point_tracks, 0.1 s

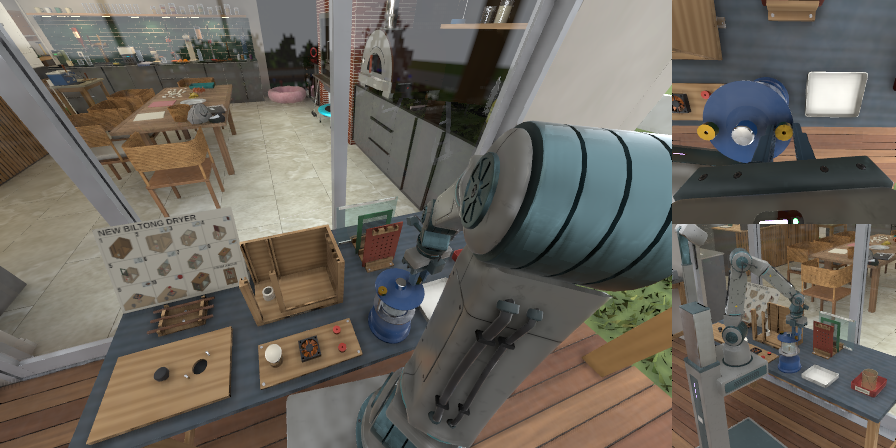R 230 153 648, 0 75 66, 92 -25 29, 24. Base. Camera 758, 0 -76 -65
0: (428.3, 248.6, 0.569)
1: (410.3, 280.1, 0.642)
2: (423.0, 275.0, 0.655)
base: (0.000, 0.000, 0.000)

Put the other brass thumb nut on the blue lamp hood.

0: (428.5, 248.8, 0.570)
1: (406.9, 277.3, 0.650)
2: (426.7, 278.6, 0.647)
